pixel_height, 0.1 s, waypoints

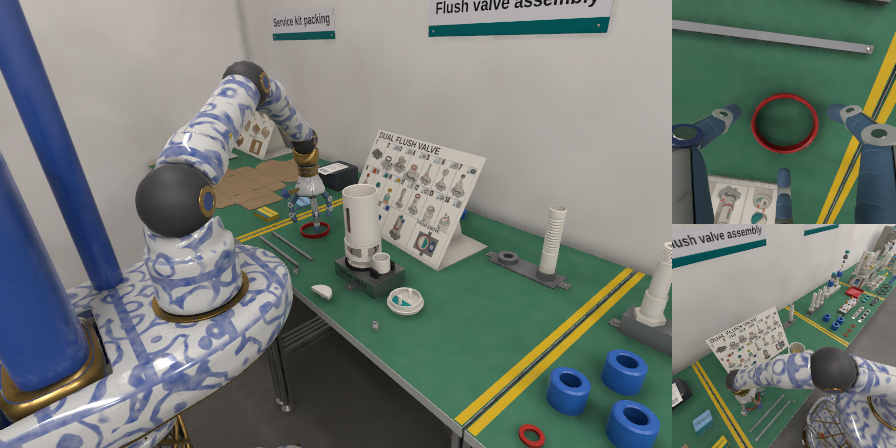R -113 549 1125, 0 100 -1, -23 1 97, 107, tips 0 -61 147, 53 31 147, -53 31 147. Base. Camera 593, -4 45 89, 100 8 0

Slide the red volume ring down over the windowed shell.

R313221034500501500501t500500500i501501500m499500500 B500500500
